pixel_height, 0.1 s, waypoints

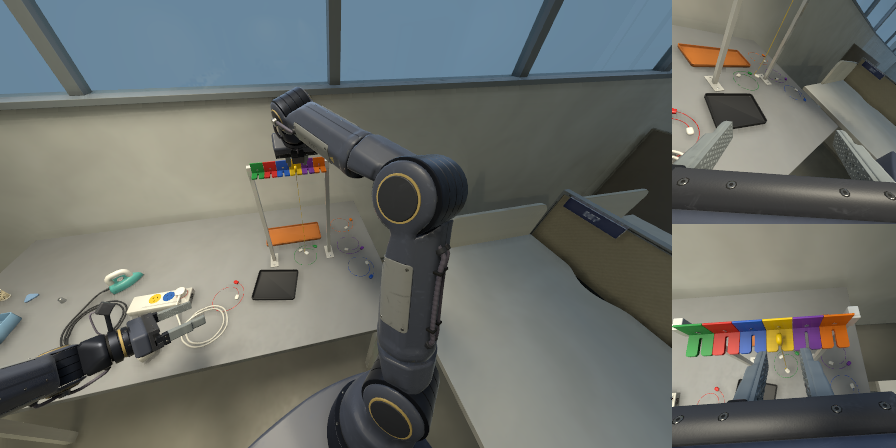R -116 303 622, -14 78 61, 97 -1 23, 34. L -372 560 281, 68 32 66, 73 -42 -54, 110. Camera 814, 0 66 75, 100 0 0

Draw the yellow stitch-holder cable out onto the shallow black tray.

R295160507500501500500 L192312253500500500500
